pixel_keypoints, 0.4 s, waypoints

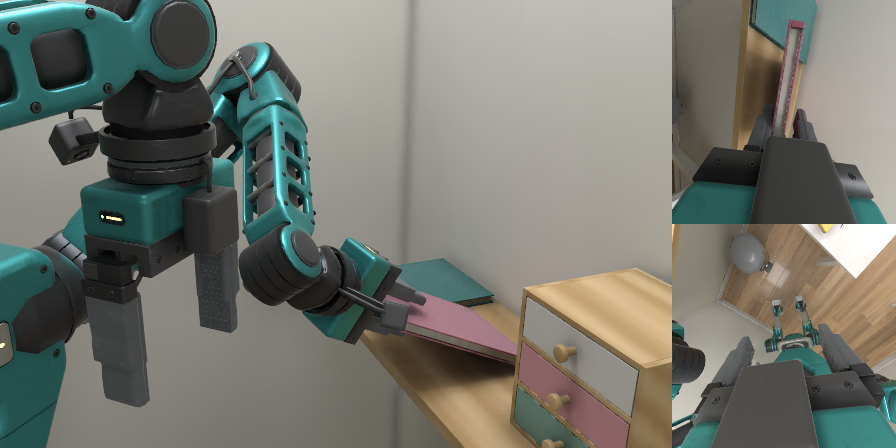R -110 83 480, 0 94 34, -40 31 -86, 94. L 76 99 803, 61 29 73, 52 -85 -10, 32. Camera 1522, 0 -94 -33

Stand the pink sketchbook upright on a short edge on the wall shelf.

R326427500 L515550495582579497573601493
